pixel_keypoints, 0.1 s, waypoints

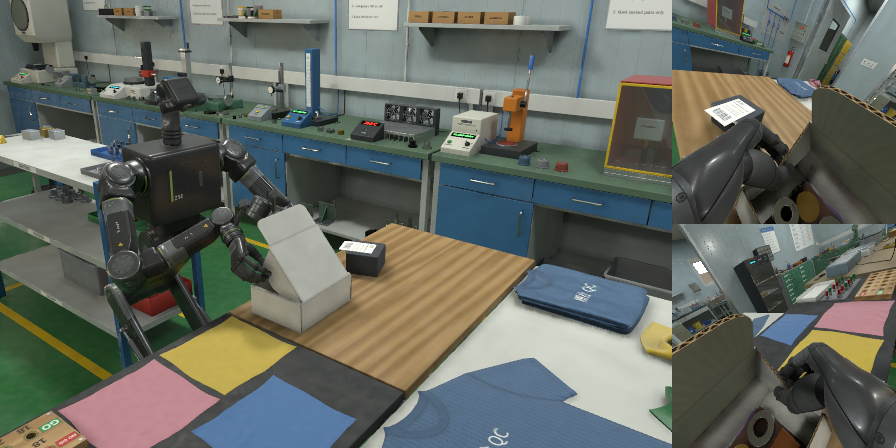R -192 134 1566, 81 58 1, -24 35 -90, 1, tips 16 40 124, 21 57 126, 4 55 125, -12 53 121, -28 53 110. L -69 77 1719, 41 77 -48, -87 18 -46, 2, tips 15 -38 124, 21 -58 127, 5 -53 125, -12 -51 121, -27 -51 109. Base. Camera 1659, 1 -93 -36

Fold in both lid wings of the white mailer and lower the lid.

R397532500433566503430573498t500499500i500501500m500501500r500501500l500501500 L462492500475538501479537498t502488496i499515495m500502499r500501501l500500500 B500500500
